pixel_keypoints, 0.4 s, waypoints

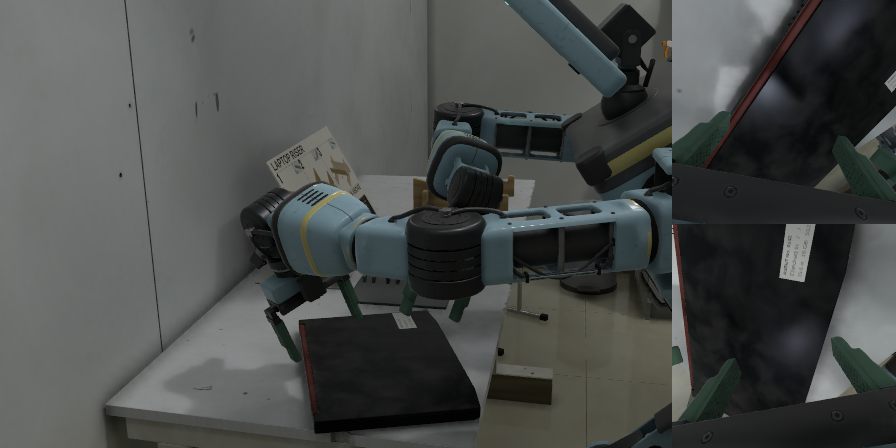R 158 142 1341, -31 93 19, 82 16 54, 97. L -17 169 1271, 37 86 35, 80 -49 36, 110. Base. Camera 609, -4 -96 -28

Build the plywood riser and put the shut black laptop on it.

R615519524576621510609619529 L460577476511637494464712467
